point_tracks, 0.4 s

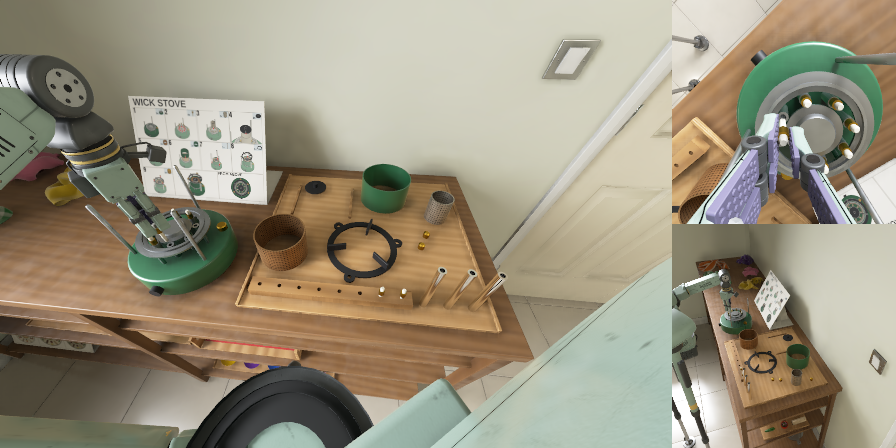R -368 -2 473, 0 69 72, -70 -52 50, 10. Base. Head -28 46. Camera 507, 0 -69 -72
0: (110.5, 171.4, 0.386)
1: (154.1, 226.1, 0.465)
2: (149.5, 218.5, 0.480)
base: (0.000, 0.000, 0.000)
head: (-0.488, 0.804)

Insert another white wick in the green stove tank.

0: (113.3, 174.9, 0.391)
1: (155.8, 227.9, 0.471)
2: (151.7, 221.2, 0.484)
